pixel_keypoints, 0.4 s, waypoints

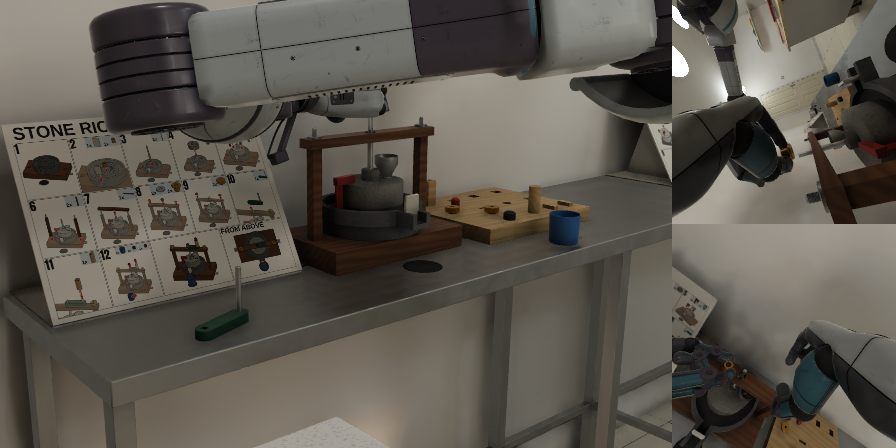R 116 -276 1479, -4 96 28, -70 -22 68, 21, tips 24 29 134, 25 87 135, 9 54 93. L 49 -202 1419, 18 -8 98, -98 10 19, 3, tips 21 -41 152, 24 -72 155, 9 -56 79. Base. Camera 419, 0 -97 -25

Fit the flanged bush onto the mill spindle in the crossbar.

R567165500574270499554267501t500500501i500500500m500500500 L523318496525323496535316497t504484496i502515494m500501501 B500500500
